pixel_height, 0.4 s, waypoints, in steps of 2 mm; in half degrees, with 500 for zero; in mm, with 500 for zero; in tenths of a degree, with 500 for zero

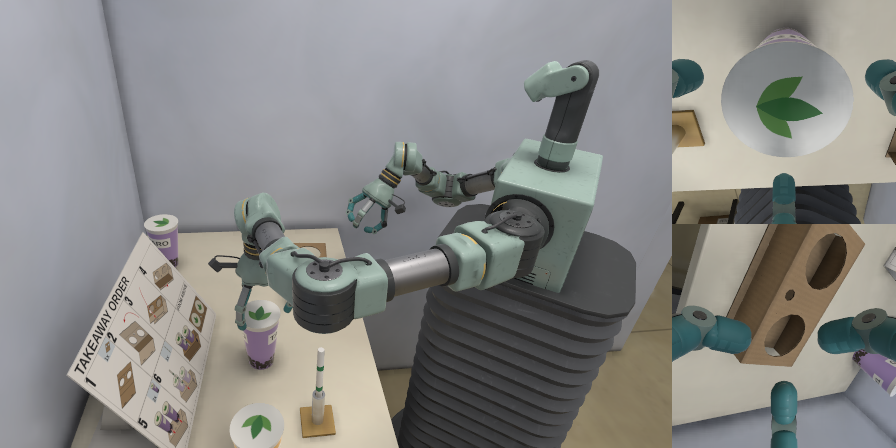R 97 692 1118, -50 82 -27, -84 -53 -4, 45, tips 0 -30 132, 26 16 133, -27 15 133. L -133 705 780, -2 100 0, -57 -1 82, 108, tips 0 63 147, 54 -31 147, -53 -31 147. Base. Camera 1677, 3 52 85, 100 -5 0

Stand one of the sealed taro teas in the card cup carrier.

R356226493500500500501t500499499i500500500m501500500 L259319466500500500501t500500500i500500500m500500500 B500500500
